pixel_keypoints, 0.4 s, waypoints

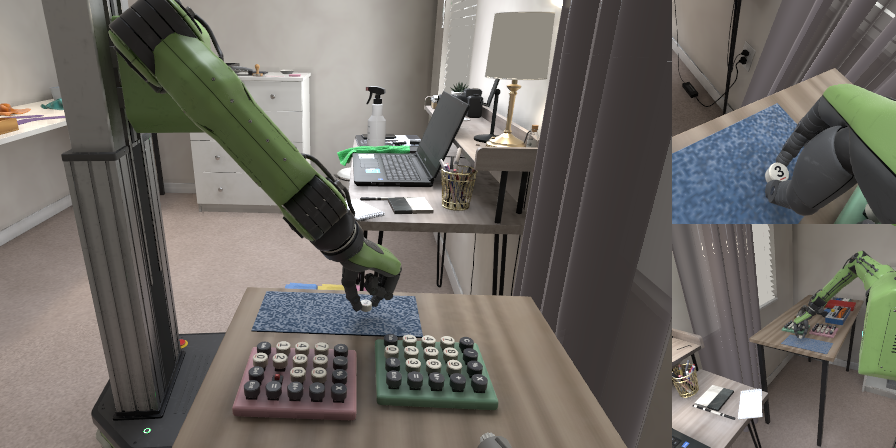R 49 126 762, -6 87 49, 92 -15 37, 6, tips 15 32 124, 16 62 125, 6 44 64, -10 42 57. Base. Camera 434, 1 -93 -37

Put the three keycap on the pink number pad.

R537475475524576478535573475t501507498i501493498m500501499r500500500 B500500500
